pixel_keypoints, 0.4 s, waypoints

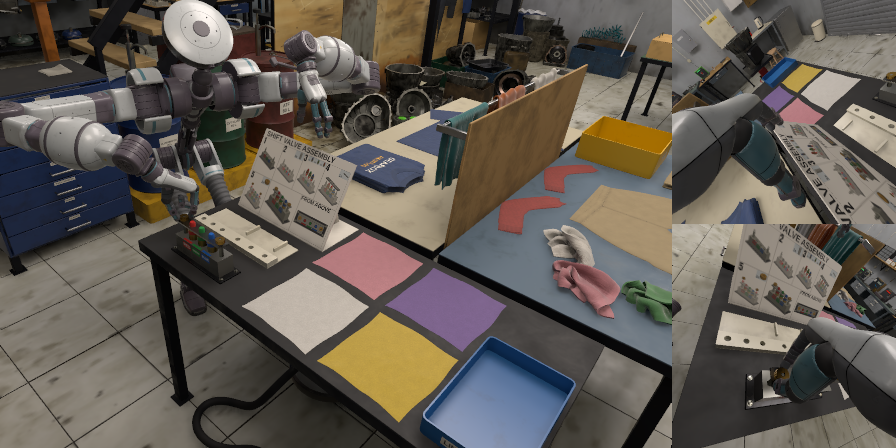R -465 -29 1515, -6 85 53, 93 -14 33, 9, tips 23 37 153, 24 77 155, 9 56 79. L -82 -324 1624, -5 84 53, -54 -47 69, 119, tips 22 14 152, 30 -130 154, 6 -130 154. Base. Camera 941, 5 -84 -53

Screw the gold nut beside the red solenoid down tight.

R344432500344485502351485498t510524492i504479492m500499501 L475298500464341500485362500 B500500500
